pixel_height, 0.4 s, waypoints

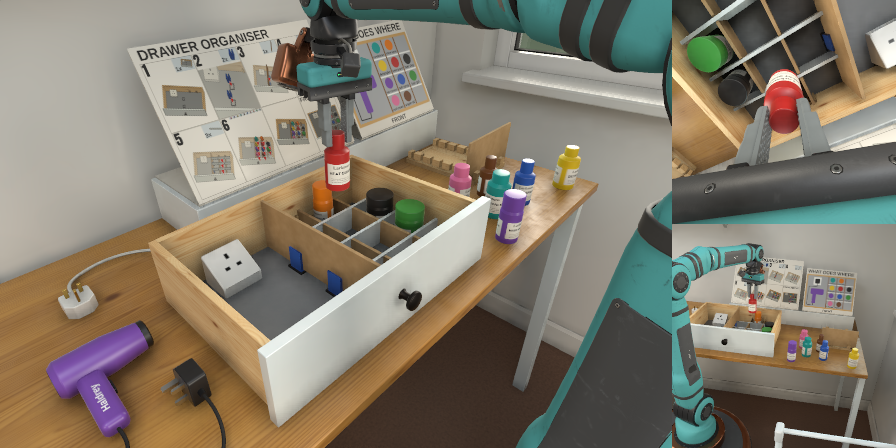R -8 266 700, -1 100 -1, -87 -1 -49, 27. Base. Camera 500, -2 53 85, 100 4 0

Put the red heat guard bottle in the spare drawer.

R349170166500500499473 B500500500
